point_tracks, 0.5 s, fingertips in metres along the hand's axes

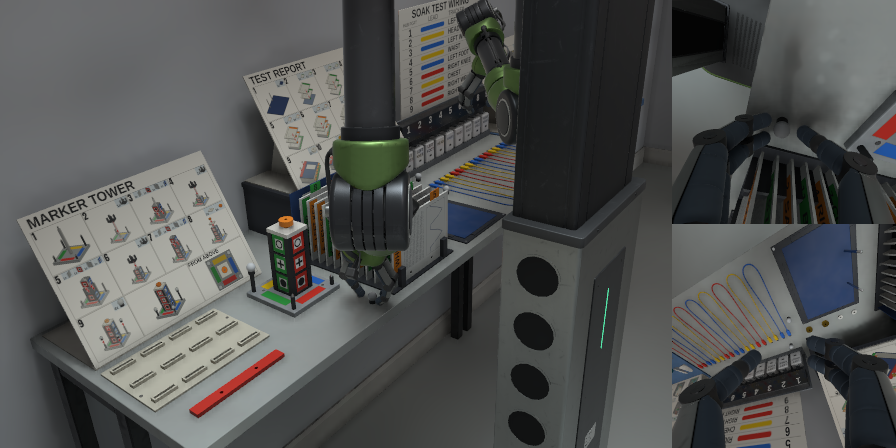R 350 -293 1632, -9 75 65, -87 26 -42, 50, tips 0 -34 145, 12 33 147, -12 33 147. L 70 138 1343, 15 80 58, -90 -13 41, 28, tips 0 23 145, 12 -22 147, -12 -22 147. Base. Camera 715, -6 -90 -43
0: (490.1, 57.9, 1.554)
1: (489.3, 100.2, 1.647)
2: (467.2, 105.5, 1.617)
3 thumb: (0.000, -0.034, 0.145)
4 index: (0.012, 0.033, 0.147)
5 middle: (-0.012, 0.033, 0.147)
10: (362.1, 245.2, 1.273)
11: (359.0, 289.6, 1.353)
12: (380.8, 293.8, 1.333)
13 thumb: (0.000, 0.023, 0.145)
14 index: (0.012, -0.022, 0.147)
15 middle: (-0.012, -0.022, 0.147)
base: (0.000, 0.000, 0.000)

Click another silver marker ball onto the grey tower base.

0: (490.1, 57.9, 1.554)
1: (489.4, 100.1, 1.646)
2: (467.2, 105.5, 1.617)
5 middle: (-0.012, 0.032, 0.146)
10: (362.1, 245.2, 1.273)
11: (362.6, 290.3, 1.350)
12: (377.0, 293.0, 1.337)
13 thumb: (0.000, 0.015, 0.145)
14 index: (0.012, -0.012, 0.147)
15 middle: (-0.012, -0.012, 0.147)
